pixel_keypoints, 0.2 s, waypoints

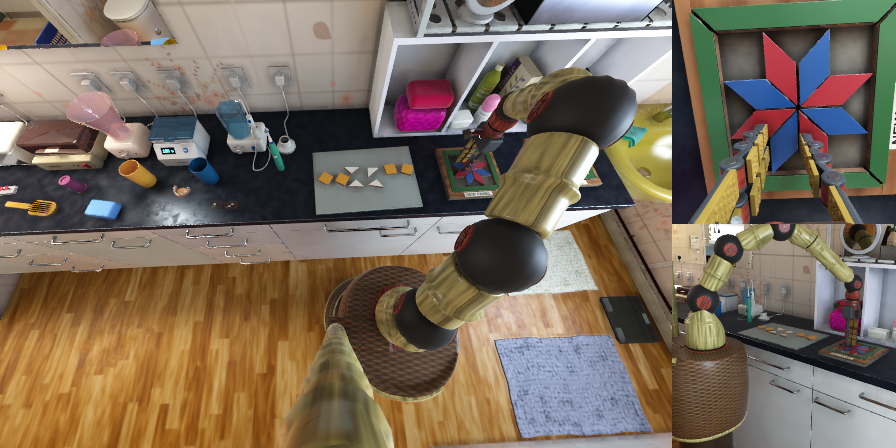R 523 -249 916, 0 35 94, 6 93 -35, 35. Camera 812, 0 -36 -93

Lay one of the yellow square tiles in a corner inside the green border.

R645376493624395498629418490
